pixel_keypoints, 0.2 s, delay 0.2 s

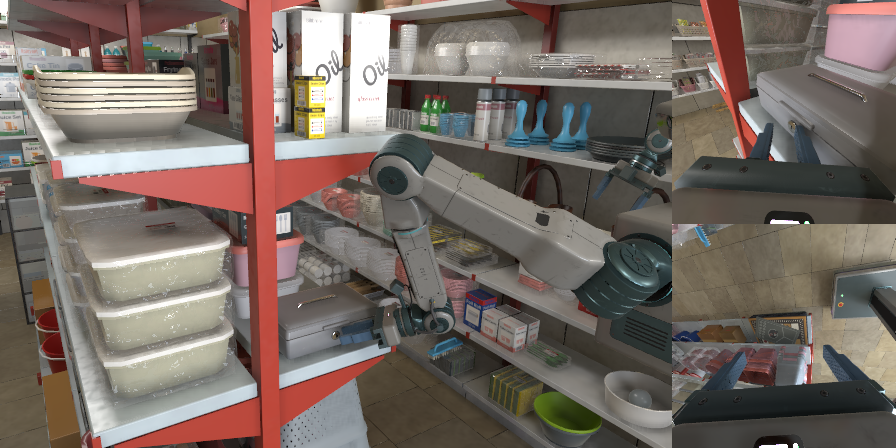R 815 -57 1500, -44 84 32, 41 51 -76, 110. L 24 250 1149, -94 27 22, 14 -28 95, 30. Camera 1682, 2 -96 -29

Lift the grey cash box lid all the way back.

R800417500757455500793486500 L560639499510649502507667497
